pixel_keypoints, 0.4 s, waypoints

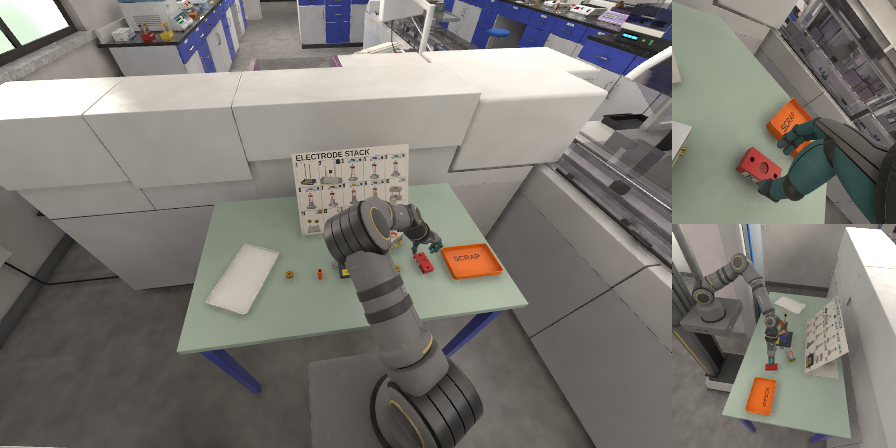R 287 87 844, -1 67 75, 99 -12 11, 45, tips 14 10 104, 20 67 105, 6 67 105. Base. Head -8 48. Camera 762, 0 -67 -74

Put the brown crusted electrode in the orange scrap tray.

R570471416555524405568503443t499498500i500503500m500504500 B500500500
